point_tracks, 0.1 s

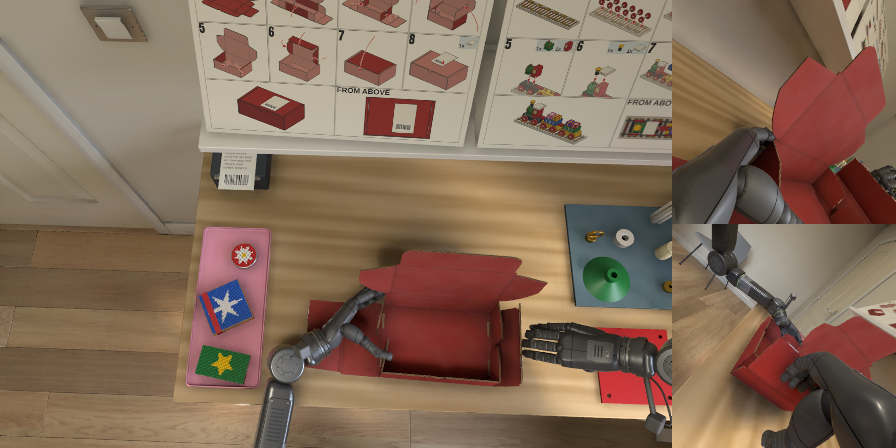R 397 243 1042, -27 15 95, -95 -21 -24, 64, tips 15 7 125, 21 87 126, 4 86 125, -12 87 122, -27 88 110. L 109 194 1099, 99 14 5, -12 94 -31, 96, tips 30 21 118, 21 -114 119, 4 -113 121, -12 -108 121, -28 -106 101. Base. Camera 1163, -1 -33 -94
0: (591.5, 357.2, 0.928)
1: (565.0, 355.7, 1.052)
2: (526.6, 348.9, 1.031)
3: (0.015, 0.007, 0.125)
4: (0.021, 0.087, 0.126)
5: (0.004, 0.086, 0.125)
6: (-0.012, 0.087, 0.122)
7: (-0.027, 0.088, 0.110)
10: (330.0, 312.7, 1.094)
11: (387.1, 350.5, 1.081)
12: (392.4, 292.2, 1.117)
13: (0.030, 0.021, 0.118)
14: (0.021, -0.114, 0.119)
15: (0.004, -0.113, 0.121)
16: (-0.012, -0.108, 0.121)
17: (-0.028, -0.106, 0.101)
base: (0.000, 0.000, 0.000)

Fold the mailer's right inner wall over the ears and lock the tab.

0: (575.9, 354.9, 0.922)
1: (550.9, 353.7, 1.046)
2: (511.7, 346.8, 1.025)
5: (0.004, 0.087, 0.125)
7: (-0.027, 0.090, 0.109)
10: (330.4, 313.7, 1.097)
11: (387.1, 351.5, 1.087)
12: (392.7, 293.3, 1.121)
13: (0.015, 0.022, 0.117)
14: (0.021, -0.113, 0.120)
